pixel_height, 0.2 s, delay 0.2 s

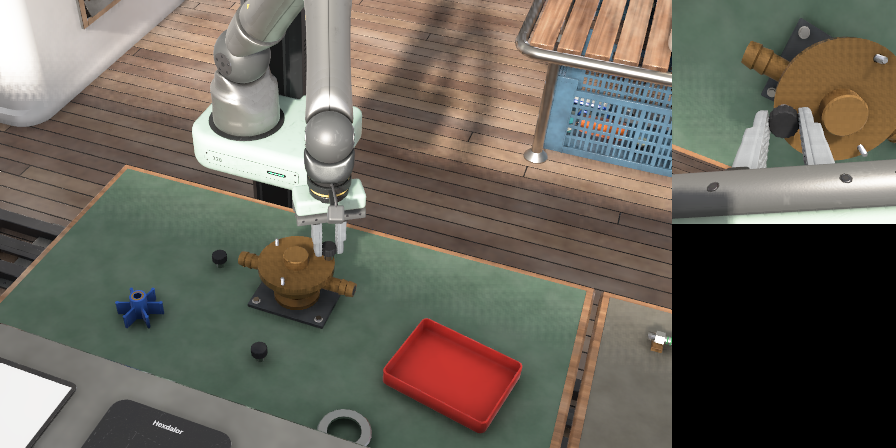R -2 968 1041, 0 100 0, -98 0 -21, 25. Camera 1081, 1 66 75, 100 -1 0

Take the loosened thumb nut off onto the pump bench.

R328245114500470500475
